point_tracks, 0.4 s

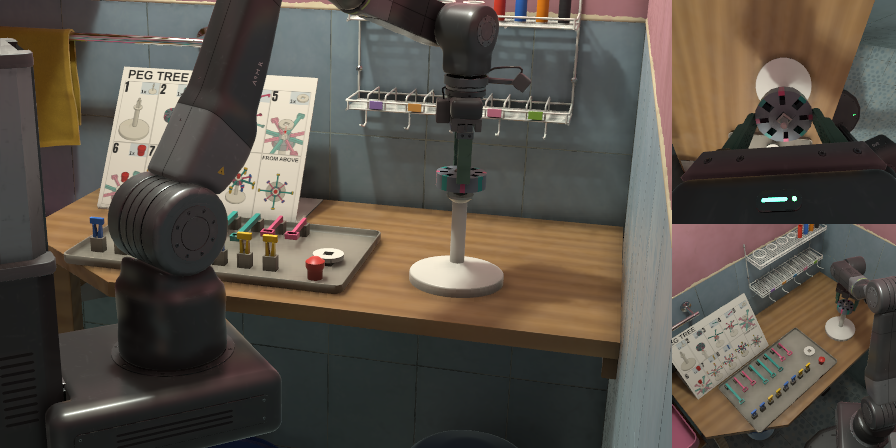R 202 -88 1615, -1 95 30, -6 30 -95, 79. Base. Camera 609, 1 -95 -31
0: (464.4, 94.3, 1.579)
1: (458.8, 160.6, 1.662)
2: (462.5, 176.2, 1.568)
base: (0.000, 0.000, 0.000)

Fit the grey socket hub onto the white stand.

0: (464.1, 102.5, 1.583)
1: (458.9, 169.1, 1.661)
2: (462.1, 183.4, 1.577)
